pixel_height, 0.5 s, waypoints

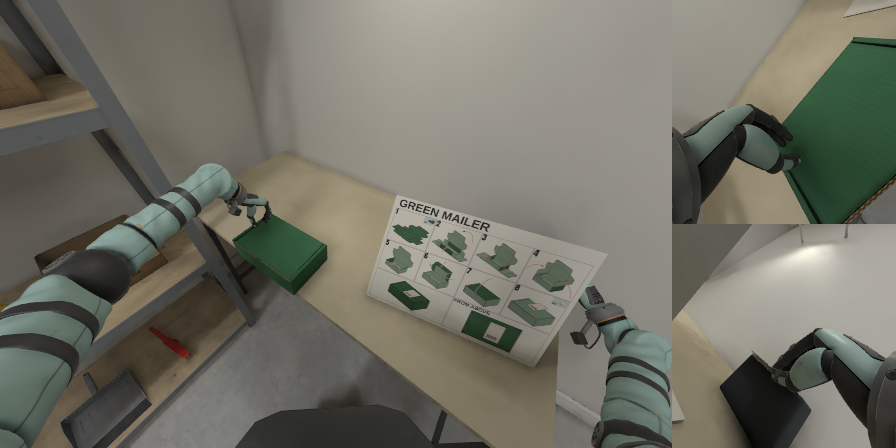R 589 533 345, -19 53 83, -13 -85 52, 0, tips 13 34 103, 17 43 104, 3 47 106. L -235 494 504, -8 99 -9, -65 -12 -75, 21, tips 13 -23 105, 18 -55 105, 4 -56 105. Base. Head -3 39. Camera 613, 0 71 71, 100 -1 0

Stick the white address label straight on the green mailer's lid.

R553266108499500500500t501507497i500495498m501493497 L260220119500500500499i500500500m500500500 B500500500
